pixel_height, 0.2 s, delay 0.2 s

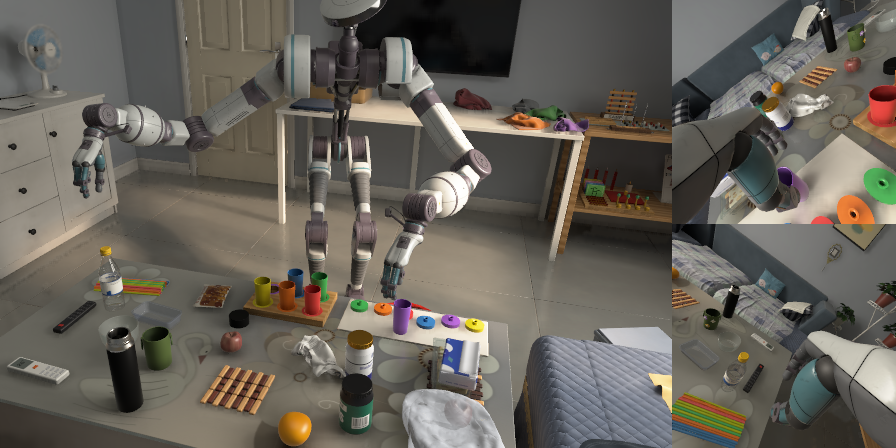R -778 612 1583, -1 100 -7, -20 -7 -98, 27, tips 21 25 153, 22 90 154, 9 54 93. L 201 807 1349, 0 100 0, 43 0 90, 67, tips 21 -14 153, 30 -102 154, 6 -102 155. Camera 967, 1 41 91, 100 -3 0

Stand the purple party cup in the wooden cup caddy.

R091189354t500500500i500500500m500499500 L403290153499494500501t500499500i500500500m500500500
